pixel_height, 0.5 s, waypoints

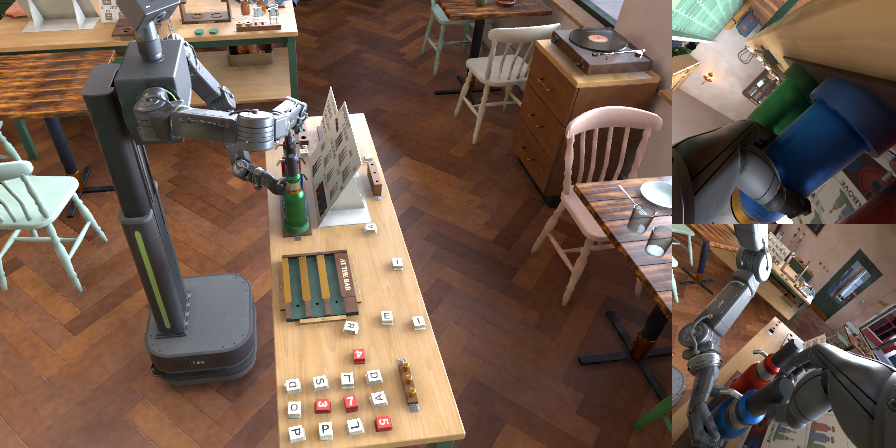R -159 1016 1572, -2 100 1, -10 -2 100, 25, tips 12 19 104, 20 57 106, 5 57 105, -9 36 47, -18 35 43. L -160 1202 1570, 99 0 14, -14 0 99, 68, tips 12 0 104, 17 -83 106, 3 -78 105, -11 -78 102, -23 -78 91. Base. Camera 1312, 0 66 75, 100 1 0

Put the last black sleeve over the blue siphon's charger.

R289140296501592500484t503523493i498488496m500488495r500499500l501499501 L293184110500500500485t501476499i500508501m500508499r500505501l500501500 B500500500
